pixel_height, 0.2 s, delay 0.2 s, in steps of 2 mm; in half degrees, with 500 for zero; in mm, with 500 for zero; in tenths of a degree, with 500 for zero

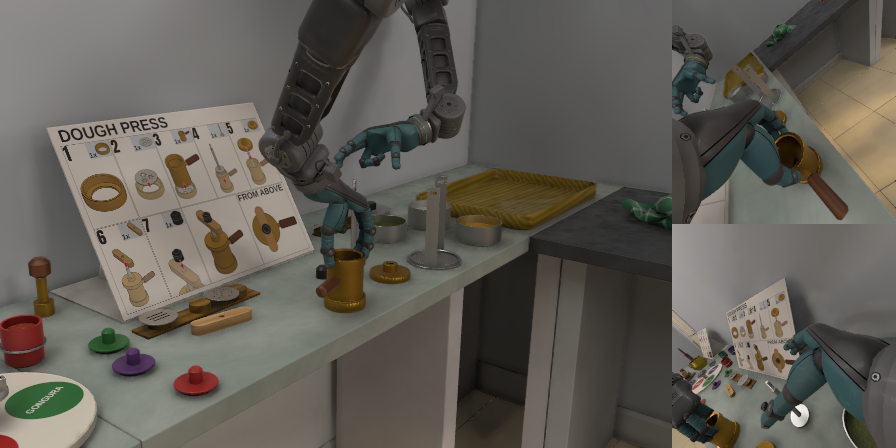R 63 275 1385, -35 44 -83, -92 0 39, 96, tips 15 -12 123, 23 106 124, 6 106 125, -10 40 66. L 19 368 1098, 0 100 0, -69 -1 -72, 56, tips 15 -10 124, 24 -81 125, 6 -81 125, -10 -43 56. Base. Camera 1215, 0 28 96, 100 -1 0

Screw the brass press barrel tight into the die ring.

R367161470t500500500i500500500m500500500r500500500 L346256422499600499485t502467493i499516497m500516497r500500500 B500500500
